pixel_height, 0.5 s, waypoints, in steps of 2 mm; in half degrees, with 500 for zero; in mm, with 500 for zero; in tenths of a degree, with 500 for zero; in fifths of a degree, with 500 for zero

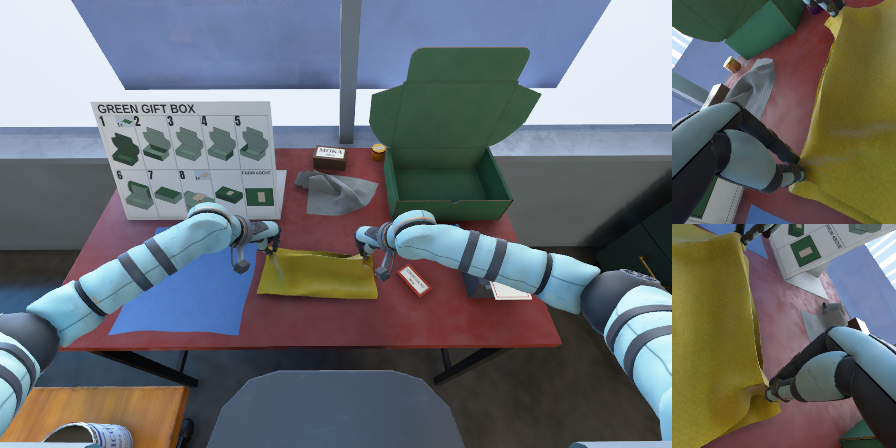R 68 616 354, 0 100 -1, -66 0 75, 0, tips 12 35 106, 14 45 106, 5 38 53. L -151 616 369, 1 100 0, -69 0 -73, 0, tips 13 -30 105, 15 -42 105, 5 -38 52. Base. Head 0 52. Camera 1465, 0 81 58, 100 0 0

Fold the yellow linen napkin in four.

R362254412500498500500t501512496i502486496m500500500 L274249413501502500500t500491497i501509497m500500500 B500500500
